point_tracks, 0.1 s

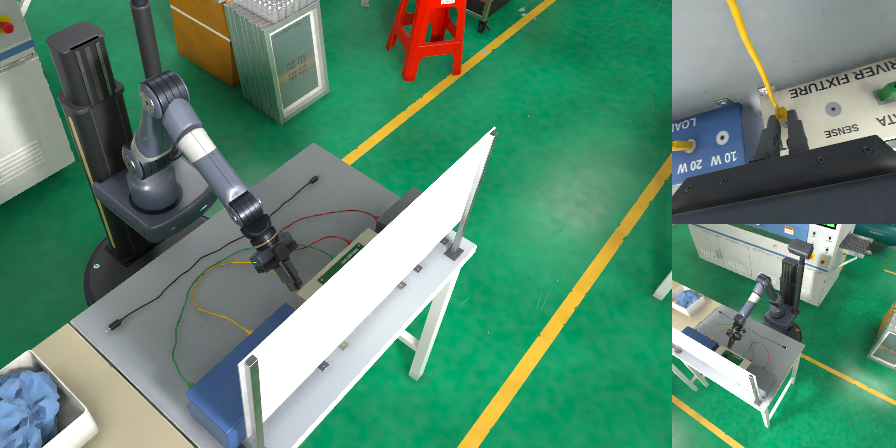R -103 149 1544, 51 83 23, 65 -55 53, 12. Base. Camera 1345, 6 -65 -76
0: (267.5, 243.5, 1.516)
1: (289.1, 286.7, 1.536)
2: (297.8, 279.0, 1.553)
base: (0.000, 0.000, 0.000)

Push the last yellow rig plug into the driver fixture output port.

0: (268.7, 244.5, 1.515)
1: (292.2, 286.2, 1.537)
2: (297.7, 281.3, 1.548)
